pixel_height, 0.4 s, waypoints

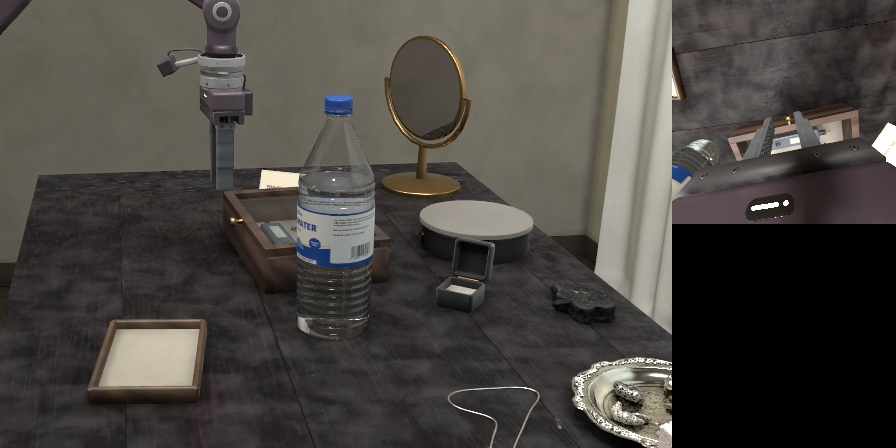R -165 424 1473, -1 100 0, -30 0 95, 36. Camera 563, 1 32 95, 100 -3 0

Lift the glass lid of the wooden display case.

R228195108500500499501
